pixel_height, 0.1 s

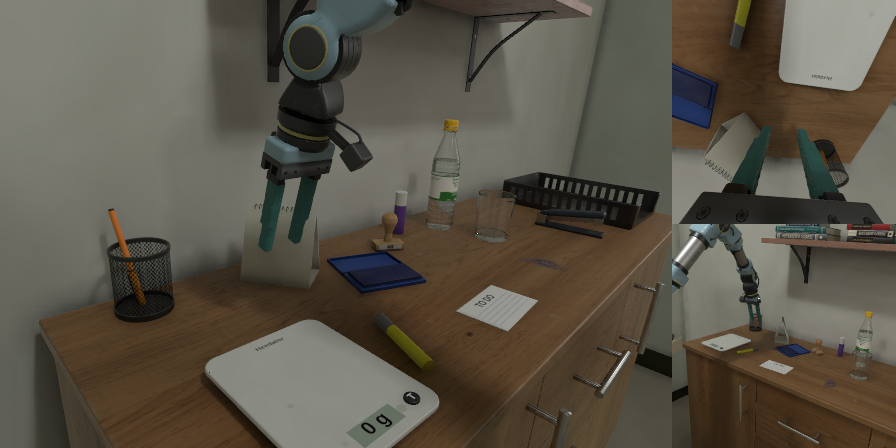R -64 196 545, -20 96 19, -70 0 -72, 39. Camera 324, 1 30 95, 100 -5 0

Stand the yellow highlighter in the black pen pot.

R307242122487509487500
